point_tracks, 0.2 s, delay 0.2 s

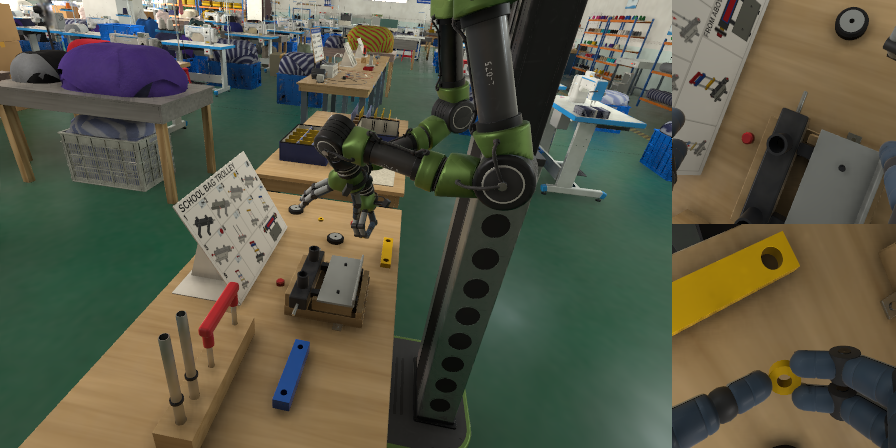R 94 45 1224, -1 100 10, -52 8 -85, 11, tips 0 -16 129, 12 12 131, -12 12 131. L -15 -41 1001, -36 56 75, 93 24 27, 126, tips 0 75 146, 12 -74 147, -12 -74 147. Base. Camera 685, 7 -87 -49
0: (365.2, 199.4, 1.213)
1: (366.6, 236.5, 1.237)
2: (362.3, 237.6, 1.211)
3: (0.000, -0.016, 0.129)
4: (0.012, 0.012, 0.131)
5: (-0.012, 0.012, 0.131)
10: (347.0, 177.4, 0.911)
11: (355.1, 214.1, 1.020)
12: (302.7, 200.0, 0.981)
13: (0.000, 0.075, 0.146)
14: (0.012, -0.074, 0.147)
15: (-0.012, -0.074, 0.147)
base: (0.000, 0.000, 0.000)

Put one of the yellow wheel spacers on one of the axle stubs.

0: (355.3, 194.1, 1.220)
1: (357.0, 231.7, 1.205)
2: (353.1, 230.8, 1.190)
3: (0.000, -0.013, 0.128)
4: (0.012, 0.011, 0.130)
5: (-0.012, 0.010, 0.130)
10: (347.0, 177.3, 0.911)
11: (355.2, 214.1, 1.020)
12: (302.7, 200.0, 0.981)
14: (0.012, -0.074, 0.146)
15: (-0.012, -0.074, 0.146)
